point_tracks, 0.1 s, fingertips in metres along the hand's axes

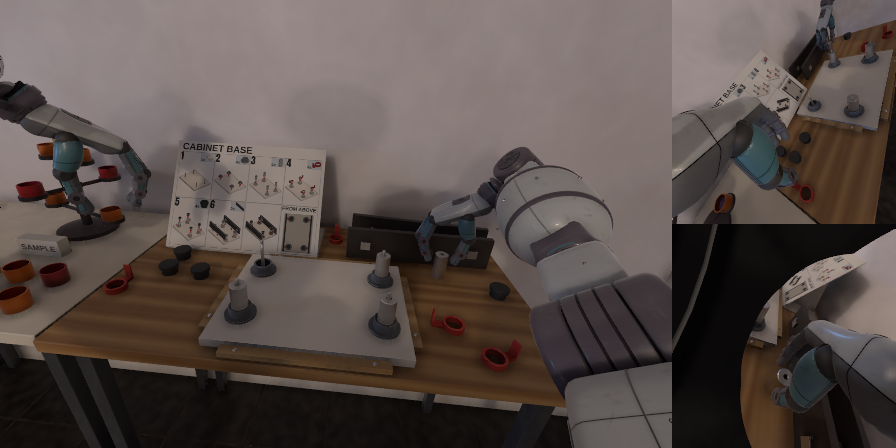R 262 77 743, -6 91 42, -92 -21 32, 40, tips 21 28 153, 34 89 154, 9 88 154. L -417 -45 554, -5 91 42, -70 27 -66, 52, tips 21 -22 154, 34 -94 155, 9 -94 154. Camera 436, 5 -90 -43
0: (451.5, 209.2, 0.692)
1: (453.5, 257.0, 0.733)
2: (428.3, 251.1, 0.752)
3 thumb: (0.021, 0.028, 0.153)
4 index: (0.034, 0.089, 0.154)
5 middle: (0.009, 0.088, 0.154)
10: (90.7, 131.6, 0.504)
11: (85.5, 203.0, 0.531)
12: (132.2, 194.6, 0.578)
13 thumb: (0.021, -0.022, 0.154)
14 index: (0.034, -0.094, 0.155)
15 middle: (0.009, -0.094, 0.154)

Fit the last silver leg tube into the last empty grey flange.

0: (450.7, 213.3, 0.696)
1: (449.8, 259.8, 0.739)
2: (430.4, 255.2, 0.754)
3 thumb: (0.022, 0.035, 0.152)
4 index: (0.033, 0.085, 0.154)
5 middle: (0.009, 0.085, 0.154)
10: (90.6, 131.5, 0.504)
11: (85.6, 202.9, 0.530)
12: (132.0, 194.5, 0.578)
